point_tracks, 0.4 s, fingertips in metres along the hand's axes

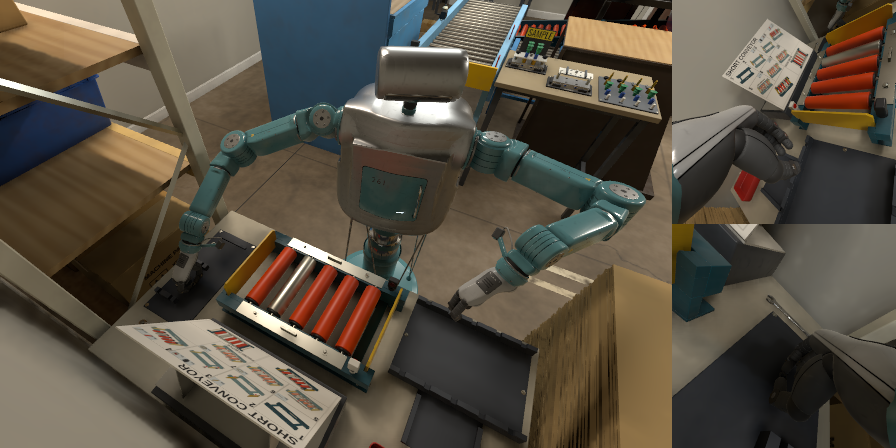R -470 202 1056, -2 66 75, -47 65 -59, 2, tips 18 34 106, 19 58 108, 7 43 65. L 296 197 751, -2 65 76, 89 -33 31, 20, tips 15 -29 125, 21 -64 125, 4 -64 125. Base. Camera 941, 1 -65 -76
0: (180.0, 263.7, 0.967)
1: (194.9, 281.8, 1.063)
2: (190.0, 286.9, 1.050)
3 thumb: (0.018, 0.034, 0.106)
4 index: (0.019, 0.058, 0.108)
5 middle: (0.007, 0.043, 0.065)
10: (480.0, 280.7, 0.660)
11: (467.9, 303.6, 0.757)
12: (454.8, 310.6, 0.744)
13 thumb: (0.015, -0.029, 0.125)
14 index: (0.021, -0.064, 0.125)
15 middle: (0.004, -0.064, 0.125)
base: (0.000, 0.000, 0.000)

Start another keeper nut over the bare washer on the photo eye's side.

0: (188.2, 253.3, 0.943)
1: (202.0, 272.9, 1.039)
2: (198.3, 277.9, 1.026)
3 thumb: (0.018, 0.037, 0.105)
4 index: (0.020, 0.054, 0.107)
5 middle: (0.007, 0.044, 0.064)
10: (480.0, 280.6, 0.660)
11: (467.9, 303.5, 0.757)
12: (454.8, 310.6, 0.744)
13 thumb: (0.015, -0.029, 0.124)
